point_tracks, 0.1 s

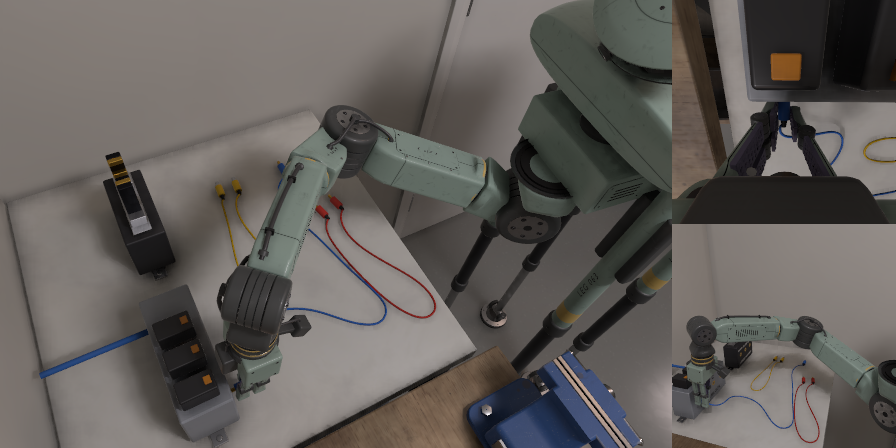R -135 240 806, -18 61 77, -47 -74 48, 14. Base. Camera 877, 7 -58 -81
0: (250.8, 345.3, 0.714)
1: (251.0, 389.3, 0.798)
2: (242.4, 369.7, 0.814)
base: (0.000, 0.000, 0.000)

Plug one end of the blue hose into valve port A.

0: (247.2, 347.5, 0.715)
1: (245.4, 387.5, 0.802)
2: (240.4, 376.0, 0.811)
